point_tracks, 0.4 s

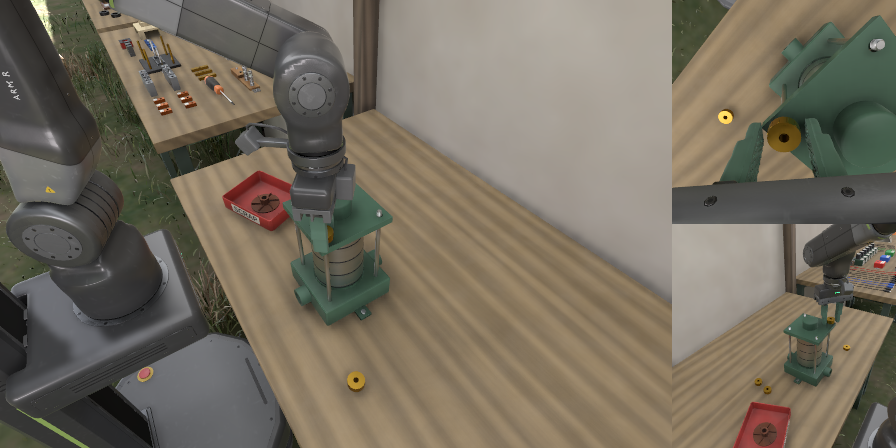R -18 12 546, 4 72 69, 15 -69 71, 37. Camera 604, -4 -72 -70
0: (316.9, 162.9, 0.463)
1: (319.3, 245.8, 0.526)
2: (326.2, 218.1, 0.566)

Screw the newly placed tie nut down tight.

0: (316.8, 162.6, 0.463)
1: (321.5, 236.2, 0.539)
2: (323.8, 226.4, 0.553)
